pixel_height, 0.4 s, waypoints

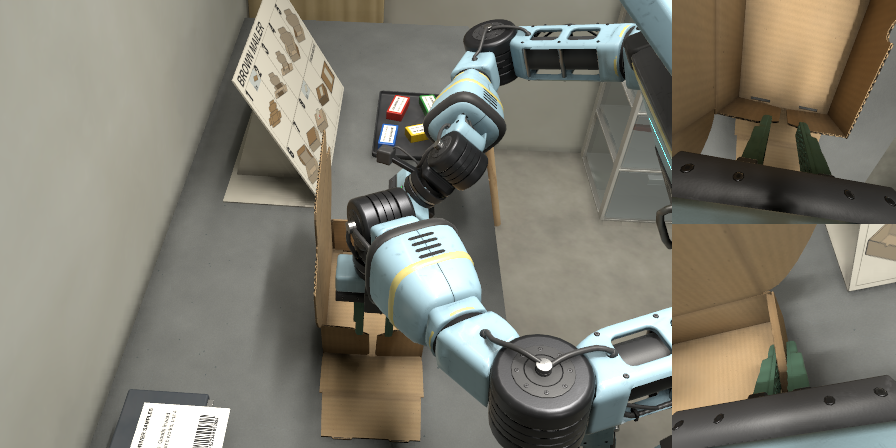R 61 853 929, -63 77 5, 6 -1 100, 9. L 60 827 701, 0 100 1, 100 0 -7, 31. Base. Camera 901, 0 67 74, 100 -1 0

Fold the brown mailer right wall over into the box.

R367240028513501499499 L373328068500500499501 B500500500
